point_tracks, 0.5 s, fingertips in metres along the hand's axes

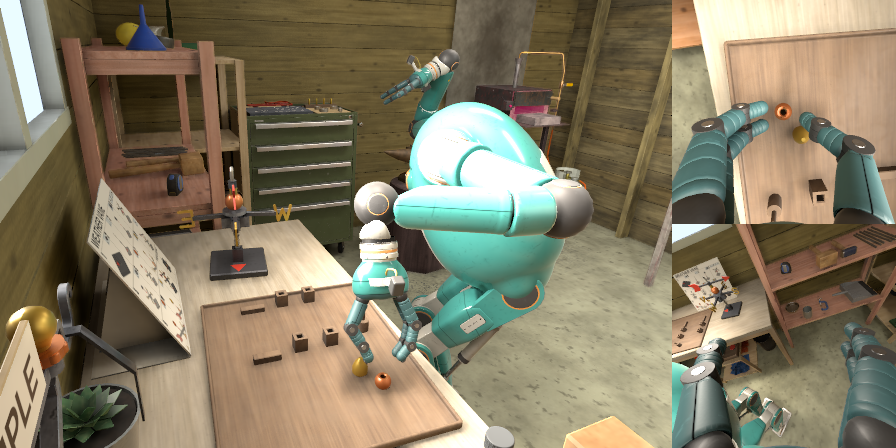R 192 -431 1514, -83 55 -9, -22 -17 96, 126, tips 0 -75 146, 12 74 147, -12 74 147. L 76 203 714, 5 100 3, -98 6 -19, 34, tips 0 26 145, 12 -25 146, -12 -25 147. Base. Camera 525, 2 -93 -37
0: (420.8, 76.9, 1.525)
1: (399.7, 93.1, 1.444)
2: (384.9, 97.6, 1.585)
3 thumb: (0.000, -0.075, 0.146)
4 index: (0.012, 0.074, 0.147)
5 middle: (-0.012, 0.074, 0.147)
10: (379.2, 275.5, 0.711)
11: (366.4, 352.3, 0.709)
12: (398.9, 348.6, 0.719)
13 thumb: (0.000, 0.026, 0.145)
14 index: (0.012, -0.025, 0.146)
15 middle: (-0.012, -0.025, 0.147)
base: (0.000, 0.000, 0.000)

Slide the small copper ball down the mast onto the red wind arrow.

10: (378.7, 281.0, 0.712)
11: (365.8, 357.6, 0.711)
12: (398.5, 353.9, 0.721)
15 middle: (-0.012, -0.026, 0.147)
